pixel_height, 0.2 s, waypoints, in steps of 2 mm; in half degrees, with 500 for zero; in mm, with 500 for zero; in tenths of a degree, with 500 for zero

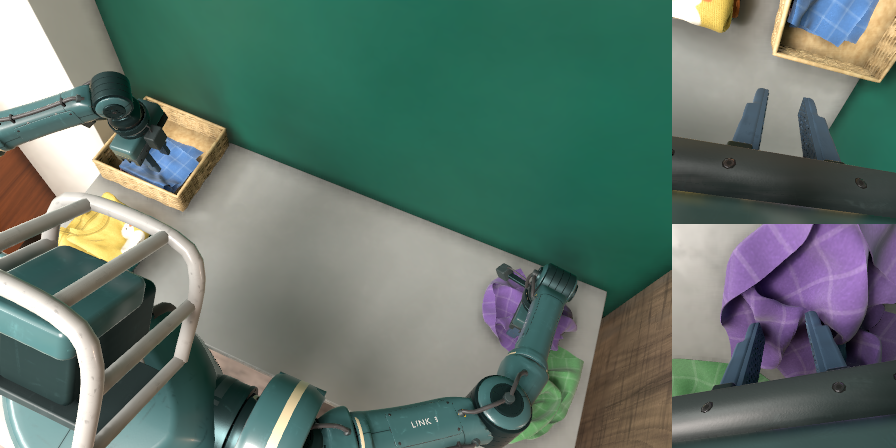R 439 1113 381, 1 100 -1, 52 1 85, 40. L -311 912 643, 12 99 11, 35 -14 93, 30. Base. Camera 1911, 4 88 48, 100 -5 0

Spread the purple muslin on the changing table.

R516322399500500500497 L158157499 B500500500
